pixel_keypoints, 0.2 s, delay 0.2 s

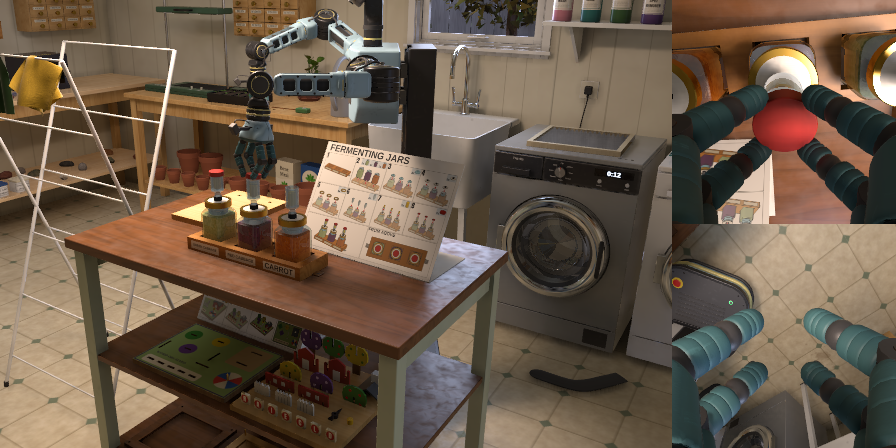R -287 -424 2497, 0 94 34, -32 -32 89, 22, tips 19 -19 131, 19 19 131, -19 19 131, -19 -19 131. L -207 -130 1685, -10 97 24, -78 -23 59, 18, tips 19 18 130, 19 -17 130, -19 -16 131, -19 17 131. Base. Camera 678, 1 -94 -34

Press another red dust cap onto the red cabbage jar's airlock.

R422282500424332498422329502t500499500i500500500m500500500r500500500 L420354499414422496420425502t499491497i500514494m500514495r500486494
